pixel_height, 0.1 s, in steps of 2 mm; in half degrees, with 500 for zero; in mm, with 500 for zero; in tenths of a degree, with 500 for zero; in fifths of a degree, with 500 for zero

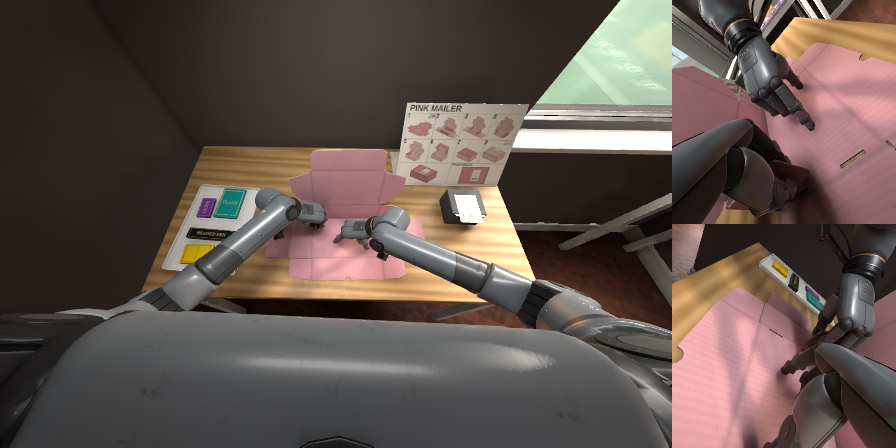R 54 727 326, 0 100 6, -95 -2 31, 68, tips 16 -12 122, 29 102 125, 6 44 75, -13 40 67. L -73 704 385, -2 98 19, -99 1 -13, 0, tips 18 -39 122, 24 -54 124, 6 -54 123, -13 -53 121. Base. Head 3 61. Camera 1542, 0 88 48, 100 0 0

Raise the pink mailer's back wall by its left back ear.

R352244399499501499485t503508502i498481503m500500500r500500500 L315225414498500500501t503488495i499510496m500501499r500501499 B500500500
